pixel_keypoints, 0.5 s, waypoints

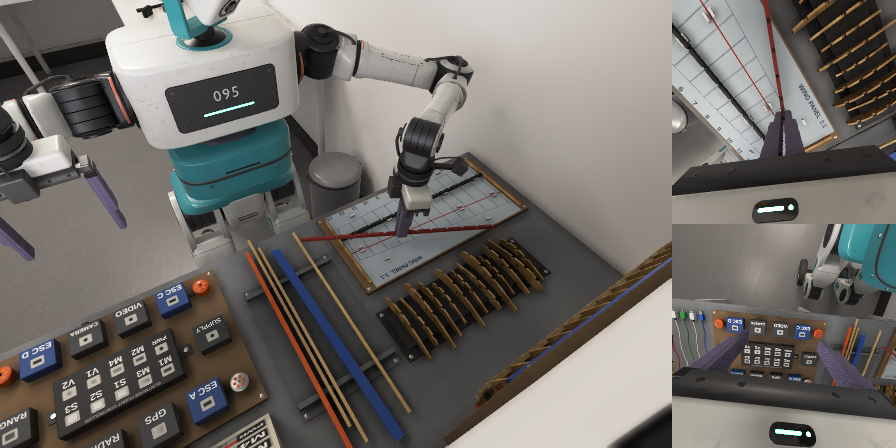R -428 18 608, -1 64 77, 88 -36 30, 128. L 151 14 856, -1 65 76, 10 76 -64, 5. Base. Camera 1535, 1 -64 -77

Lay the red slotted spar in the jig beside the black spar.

R194436500189540500287491500 L607422566598481564594473556 B500500500
